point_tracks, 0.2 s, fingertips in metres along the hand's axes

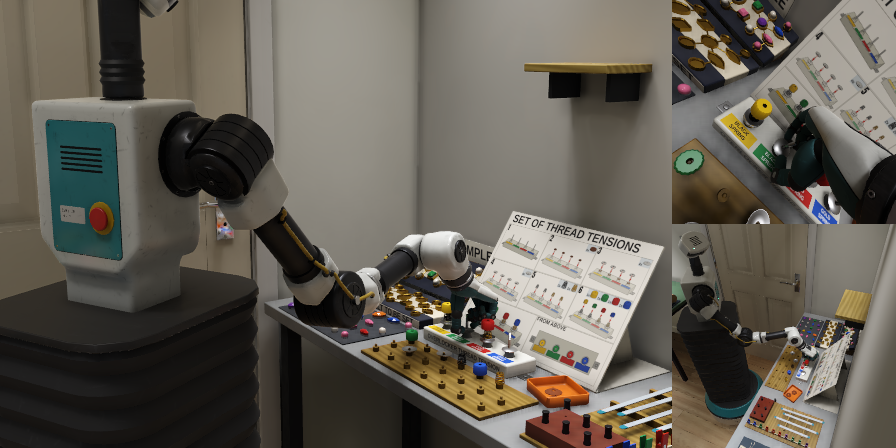R 274 225 1747, 1 98 21, 71 -16 69, 15, tips 17 25 107, 17 66 108, 7 44 70, -10 41 62, -21 40 56. Base. Camera 617, -1 -98 -20
0: (468.9, 275.6, 1.722)
1: (462.4, 333.7, 1.735)
2: (472.5, 329.6, 1.759)
3 thumb: (0.017, 0.025, 0.107)
4 index: (0.017, 0.066, 0.108)
5 middle: (0.007, 0.044, 0.070)
6 ring: (-0.010, 0.041, 0.062)
7 little: (-0.021, 0.040, 0.056)
base: (0.000, 0.000, 0.000)

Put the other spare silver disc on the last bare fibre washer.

0: (468.8, 270.3, 1.719)
1: (461.2, 328.9, 1.730)
2: (473.5, 324.0, 1.759)
3 thumb: (0.016, 0.021, 0.107)
4 index: (0.016, 0.071, 0.107)
5 middle: (0.007, 0.044, 0.071)
6 ring: (-0.010, 0.041, 0.063)
7 little: (-0.021, 0.039, 0.057)
